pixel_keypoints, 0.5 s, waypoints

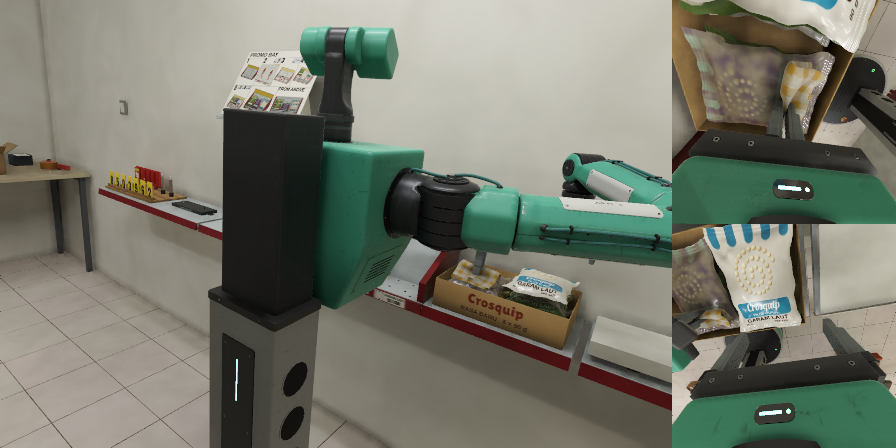R 567 71 1015, -7 96 27, 79 22 -57, 110. L 407 133 1174, -11 96 27, -60 15 -79, 5. Base. Camera 496, 8 -96 -26

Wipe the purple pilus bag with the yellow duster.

R737471500698531500755551500 L654504538645563540647561534 B500500500
